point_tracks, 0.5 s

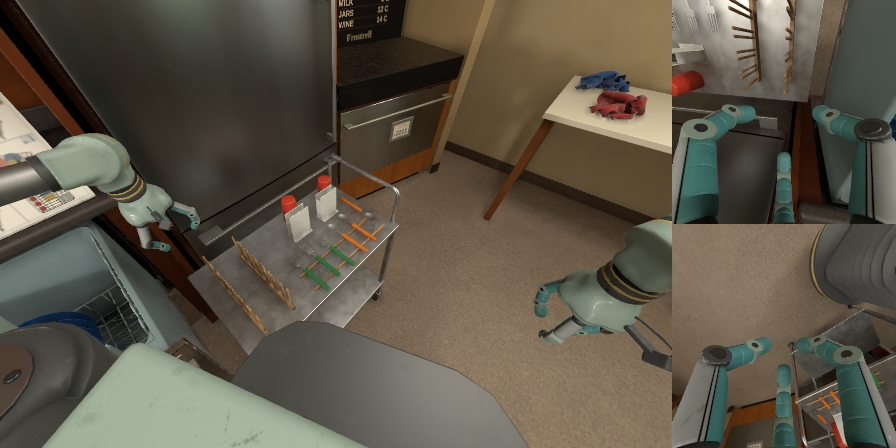R 400 186 469, 0 66 75, -94 -25 22, 34, tips 0 -25 146, 22 12 146, -21 12 147. L -400 16 630, 3 53 85, -17 84 -52, 73, tips 0 45 146, 38 -23 146, -39 -22 146. Base. Head 20 48. Camera 915, -1 -67 -75
0: (602.9, 294.2, 0.380)
1: (568.3, 328.8, 0.463)
2: (535.3, 318.9, 0.475)
3: (0.000, -0.025, 0.146)
4: (0.022, 0.012, 0.146)
5: (-0.021, 0.012, 0.147)
10: (140.9, 200.0, 0.528)
11: (163.7, 246.0, 0.606)
12: (182.7, 214.0, 0.654)
13: (0.000, 0.045, 0.146)
14: (0.038, -0.023, 0.146)
15: (-0.039, -0.022, 0.146)
base: (0.000, 0.000, 0.000)
head: (0.349, 0.836)

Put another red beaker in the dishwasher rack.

0: (600.1, 293.7, 0.377)
1: (566.5, 328.5, 0.461)
2: (533.1, 318.6, 0.473)
4: (0.022, 0.013, 0.147)
5: (-0.022, 0.012, 0.147)
10: (138.0, 201.1, 0.529)
11: (161.5, 247.0, 0.607)
12: (180.7, 214.7, 0.655)
14: (0.039, -0.023, 0.146)
15: (-0.039, -0.023, 0.147)
base: (0.055, -0.013, -0.106)
